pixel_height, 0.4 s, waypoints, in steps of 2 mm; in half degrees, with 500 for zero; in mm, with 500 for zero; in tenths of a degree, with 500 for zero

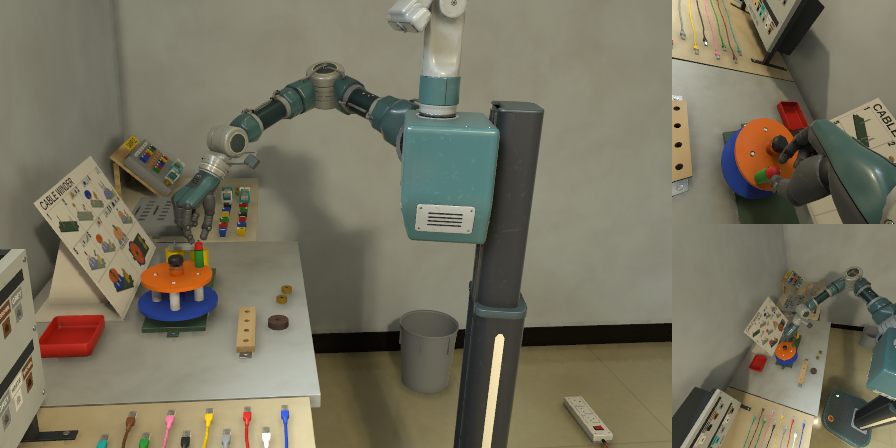R -290 471 1269, -1 100 0, -64 -1 -77, 7, tips 15 31 124, 16 64 125, 6 43 74, -10 40 66, -22 39 59. Base. Camera 1456, 1 32 95, 100 -3 0

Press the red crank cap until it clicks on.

R196235493500500500493t500506500i501492500m500500500r500500499l500500500 B500500500
